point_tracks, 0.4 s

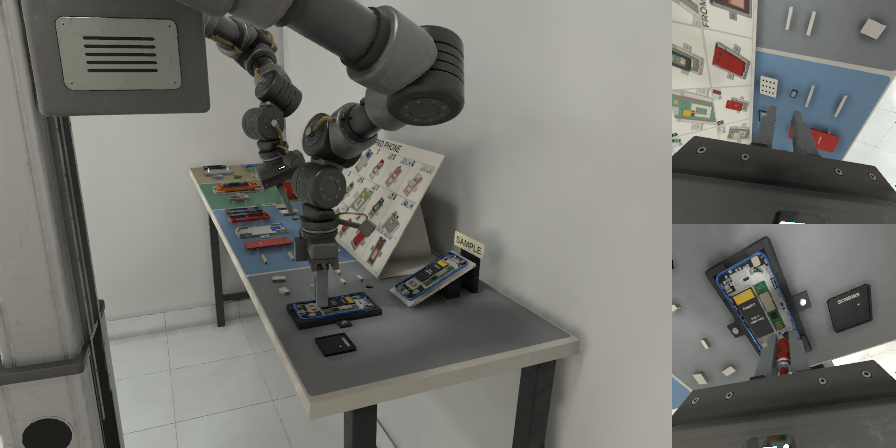R -27 133 905, 1 96 29, 18 28 -94, 15. L -94 -44 1178, 32 85 41, -90 41 -14, 22. Base. Camera 430, 0 -96 -29
0: (318.8, 233.2, 0.870)
1: (318.6, 291.9, 0.921)
2: (321.4, 299.9, 0.888)
10: (276.8, 158.8, 1.129)
11: (287.2, 208.2, 1.175)
12: (303.4, 201.1, 1.182)
base: (0.000, 0.000, 0.000)

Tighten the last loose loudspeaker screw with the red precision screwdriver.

0: (318.8, 233.1, 0.871)
1: (314.7, 294.8, 0.909)
2: (325.0, 296.5, 0.902)
10: (276.7, 158.8, 1.129)
11: (287.1, 208.2, 1.176)
12: (303.3, 201.1, 1.182)
